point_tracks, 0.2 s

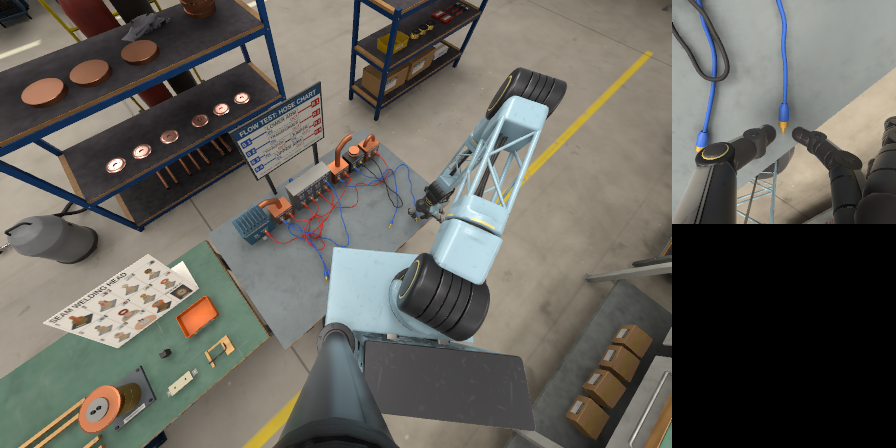R 455 -43 1232, 0 38 93, 99 10 -4, 21, tips 0 -23 175, 30 125 156, 0 21 178, -30 125 157. Base. Head 5 68. Camera 1175, 0 -38 -92
0: (426.1, 205.3, 1.120)
1: (414.1, 214.8, 1.232)
2: (421.6, 215.5, 1.231)
3: (0.000, -0.023, 0.175)
4: (0.030, 0.125, 0.156)
5: (0.000, 0.021, 0.178)
6: (-0.030, 0.125, 0.157)
base: (0.000, 0.000, 0.000)
head: (0.095, 1.179)

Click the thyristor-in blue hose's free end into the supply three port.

0: (426.1, 205.3, 1.120)
1: (414.1, 214.8, 1.232)
2: (421.6, 215.5, 1.230)
3: (0.000, -0.023, 0.176)
head: (0.093, 1.178)
